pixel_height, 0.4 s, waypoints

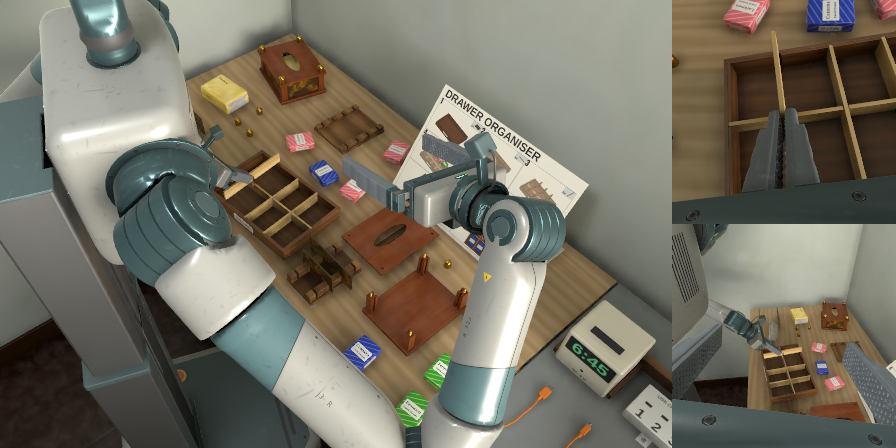R 82 624 632, -50 34 79, 86 14 49, 128. L -226 1132 1066, 45 76 46, 71 0 -70, 4. Base. Camera 1205, 0 78 63, 100 0 0

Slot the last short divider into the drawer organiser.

R390154580 L244177073500500500496 B500500500
